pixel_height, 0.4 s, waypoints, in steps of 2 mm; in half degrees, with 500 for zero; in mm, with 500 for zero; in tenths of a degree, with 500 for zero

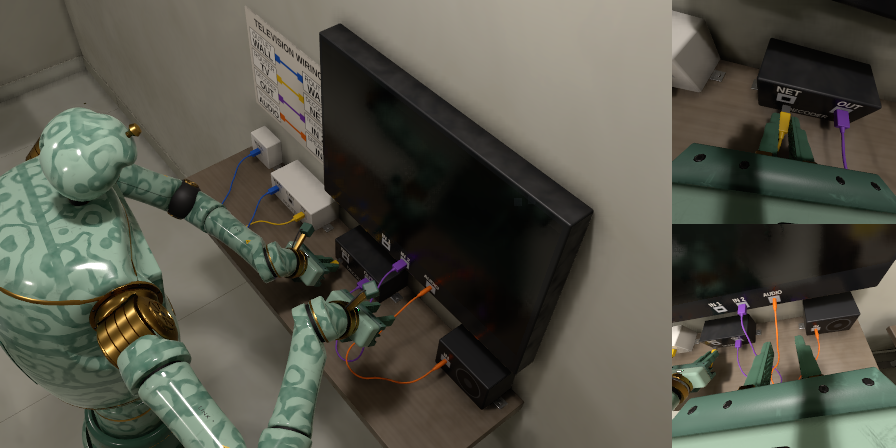R 76 1121 747, 58 64 51, 66 0 -75, 31. L -27 1313 1019, 61 64 46, 60 0 -80, 14. Base. Camera 2169, -1 75 66, 100 1 0

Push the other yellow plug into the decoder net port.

R380313524 L331262427500500500486 B500500500
